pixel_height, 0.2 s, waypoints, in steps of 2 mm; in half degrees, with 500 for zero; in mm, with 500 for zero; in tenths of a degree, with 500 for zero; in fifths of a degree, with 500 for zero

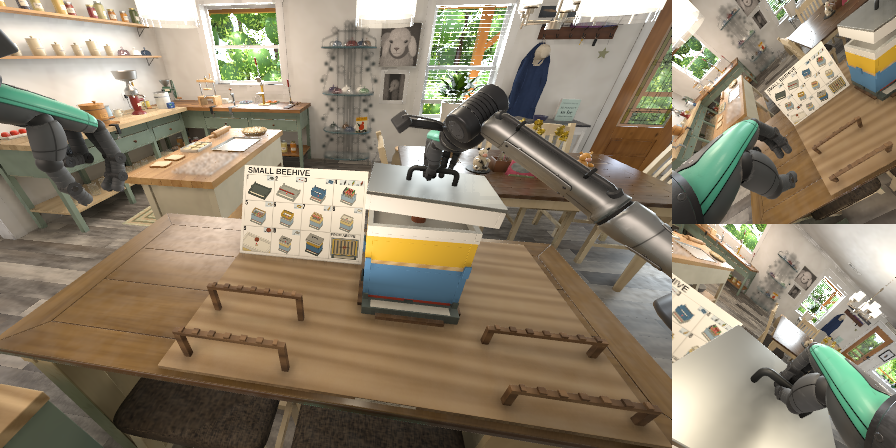R 208 223 565, 4 95 31, 15 -31 94, 0, tips 15 41 123, 20 50 125, 4 47 123, -13 47 122, -29 53 109. L -326 154 335, 0 100 0, -16 0 -99, 27, tips 15 -26 124, 23 -67 126, 6 -68 125, -10 -40 66, -21 -39 60. Base. Head 9 32. Camera 1503, 0 53 85, 100 0 0

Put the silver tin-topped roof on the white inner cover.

R420179631500500500501t503524489i499483493m500498499r500500500l501499500 L097187675500500500499i500500499m500500500r500500500l500500500 B500500500
